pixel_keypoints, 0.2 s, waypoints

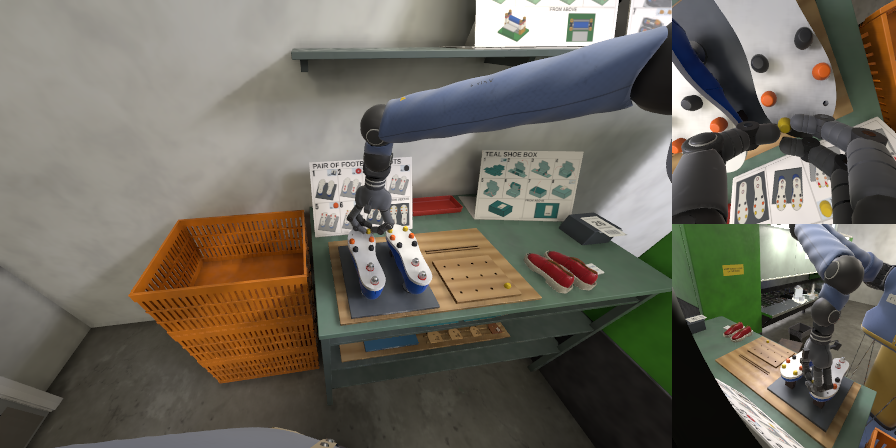R 114 23 770, 0 77 64, -92 -25 31, 4, tips 0 -16 159, 15 17 161, -15 5 158. Base. Camera 639, 0 -77 -64

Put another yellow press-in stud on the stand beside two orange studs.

R535466501536511498527507503t500498500i500502500m500502500 B500500500
